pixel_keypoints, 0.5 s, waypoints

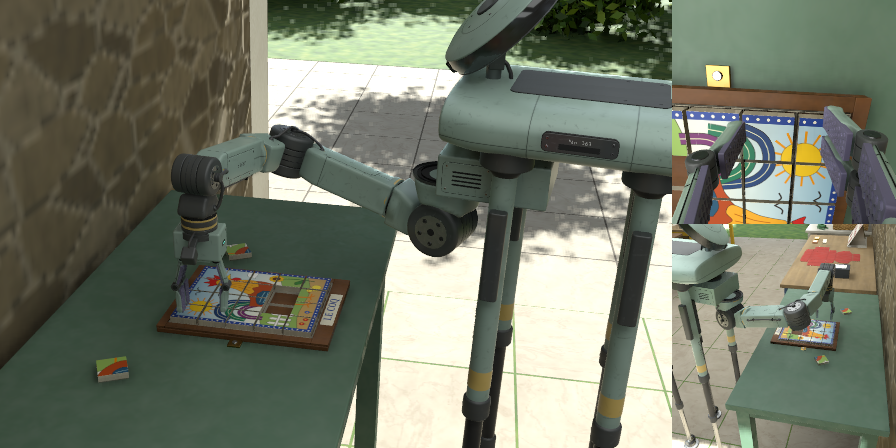R -243 140 1563, -2 91 41, -99 -7 10, 63. Base. Camera 1676, 2 -91 -41

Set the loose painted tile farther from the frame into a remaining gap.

R281580423310670434263678416 B500500500
